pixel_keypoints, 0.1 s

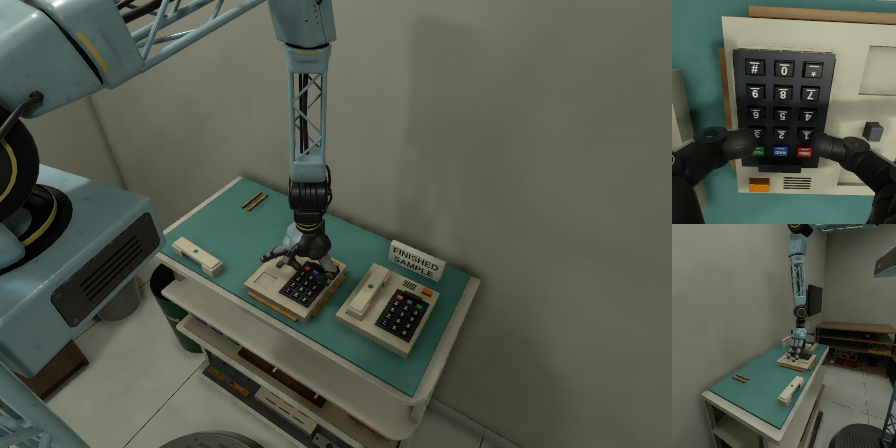R -74 134 1075, -4 74 67, -85 -39 37, 48, tips 0 -36 158, 30 125 157, 0 35 160, -30 118 163. Base. Camera 896, 3 -74 -68

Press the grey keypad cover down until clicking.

R471528498480582500462568497t500500500i500500500m500500500r500507494 B500500500
